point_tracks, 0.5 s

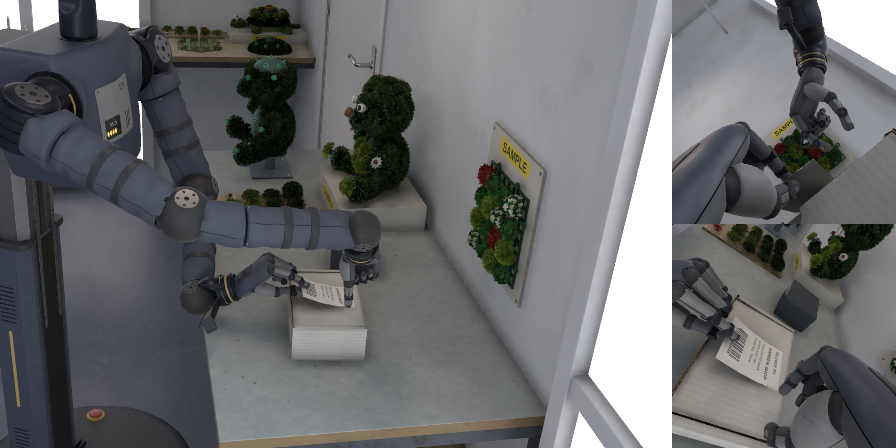R 26 138 1748, -7 89 45, 9 -44 89, 19, tips 15 23 125, 15 71 126, 6 43 75, -10 40 66, -21 39 59. L -69 127 1822, 94 25 24, -34 79 51, 0, tips 18 -42 124, 17 -52 125, 7 -45 62, -10 -43 56, -22 -42 51. Base. Camera 1038, 7 -89 -45
0: (353.2, 239.1, 1.695)
1: (347.5, 298.1, 1.731)
2: (349.1, 287.9, 1.766)
3: (0.015, 0.023, 0.125)
4: (0.015, 0.071, 0.126)
5: (0.006, 0.043, 0.075)
6: (-0.010, 0.040, 0.066)
7: (-0.021, 0.039, 0.059)
10: (245.3, 271.1, 1.794)
11: (300.0, 288.7, 1.827)
12: (303.1, 281.3, 1.817)
13: (0.018, -0.042, 0.124)
14: (0.017, -0.052, 0.125)
15: (0.007, -0.045, 0.062)
16: (-0.010, -0.043, 0.056)
17: (-0.022, -0.042, 0.051)
base: (0.000, 0.000, 0.000)

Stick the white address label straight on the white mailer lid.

0: (348.5, 235.1, 1.780)
1: (343.3, 291.4, 1.816)
2: (344.8, 281.7, 1.852)
5: (0.006, 0.044, 0.075)
6: (-0.010, 0.040, 0.067)
10: (245.6, 269.4, 1.800)
11: (300.2, 288.0, 1.830)
12: (303.3, 280.7, 1.820)
13: (0.016, -0.054, 0.119)
14: (0.019, -0.037, 0.118)
16: (-0.011, -0.042, 0.056)
17: (-0.021, -0.041, 0.052)
